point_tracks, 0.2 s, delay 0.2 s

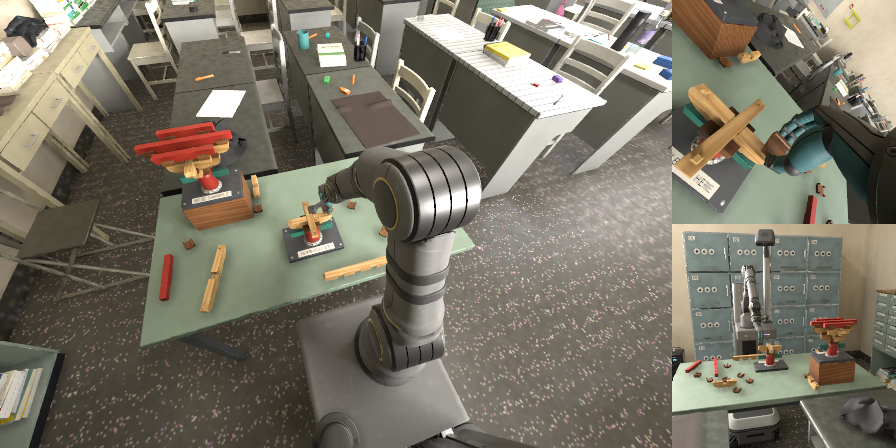R -29 -55 765, 2 58 81, -33 -76 56, 27, tips 14 20 105, 18 60 105, 3 60 105. Base. Head -17 55. Camera 767, 0 -58 -82
0: (323.8, 177.6, 0.667)
1: (328.2, 211.2, 0.752)
2: (323.6, 200.3, 0.778)
3: (0.014, 0.020, 0.105)
4: (0.018, 0.060, 0.105)
5: (0.003, 0.060, 0.105)
base: (0.000, 0.000, 0.000)
head: (-0.300, 0.958)

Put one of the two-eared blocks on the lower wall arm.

0: (323.5, 178.5, 0.670)
1: (327.3, 210.1, 0.759)
2: (324.1, 202.6, 0.777)
3: (0.014, 0.030, 0.102)
4: (0.018, 0.055, 0.104)
5: (0.003, 0.056, 0.104)
